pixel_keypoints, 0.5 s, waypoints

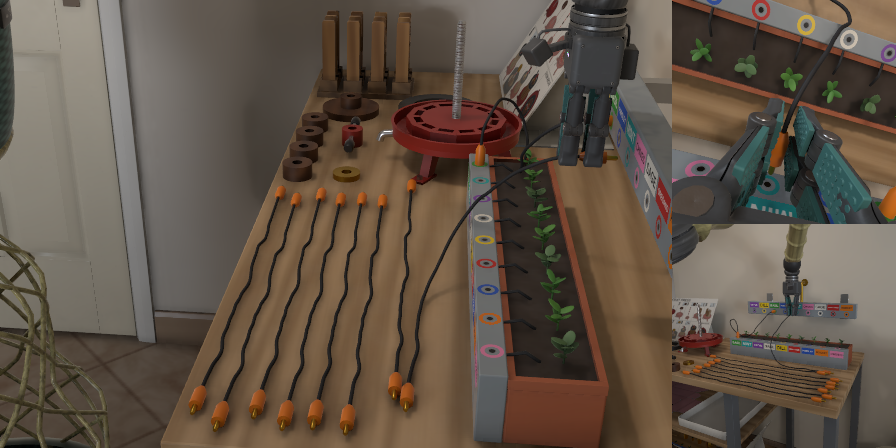R 300 -92 1132, -1 90 45, 12 -44 89, 13. Base. Camera 642, 0 -89 -45

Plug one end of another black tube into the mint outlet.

R763242498752390503750380493 B500500500
